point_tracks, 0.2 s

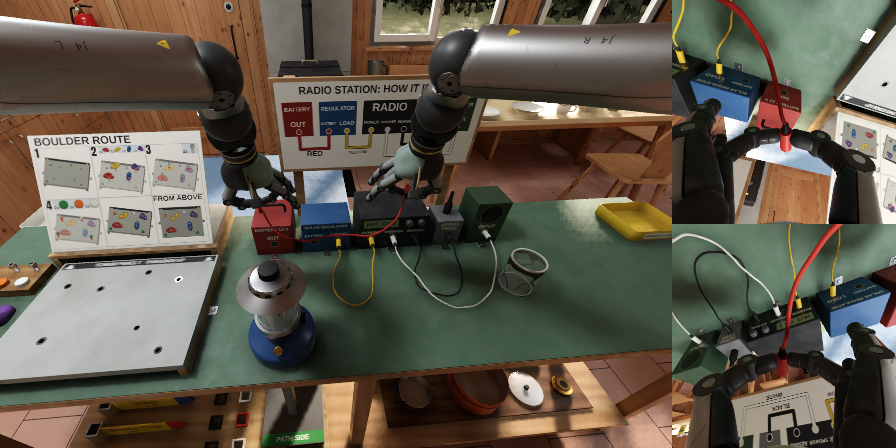R 155 -66 643, -3 49 87, -98 -18 7, 7, tips 0 -15 129, 23 77 146, 0 10 131, -23 78 145. L -168 -43 629, -1 51 86, -96 25 -16, 7, tips 0 15 129, 23 -77 145, 0 -10 131, -23 -77 146. Base. Camera 614, 0 -77 -64
0: (419.4, 156.6, 0.539)
1: (410.3, 194.5, 0.643)
2: (398.1, 192.4, 0.644)
3: (0.000, -0.015, 0.129)
4: (0.023, 0.077, 0.146)
5: (0.000, 0.010, 0.131)
6: (-0.023, 0.078, 0.145)
10: (244.2, 165.9, 0.526)
11: (252.1, 204.8, 0.627)
12: (264.6, 201.9, 0.631)
13: (0.000, 0.015, 0.129)
14: (0.023, -0.077, 0.145)
15: (0.000, -0.010, 0.131)
16: (-0.023, -0.077, 0.146)
base: (0.000, 0.000, 0.000)

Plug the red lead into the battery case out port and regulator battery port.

0: (417.2, 162.5, 0.544)
1: (406.4, 198.9, 0.648)
2: (397.6, 197.4, 0.649)
3: (0.000, -0.007, 0.124)
5: (0.000, -0.002, 0.125)
10: (243.0, 170.4, 0.547)
11: (255.9, 208.1, 0.648)
12: (264.7, 206.3, 0.649)
13: (0.000, 0.007, 0.124)
14: (0.023, -0.076, 0.146)
15: (0.000, 0.002, 0.124)
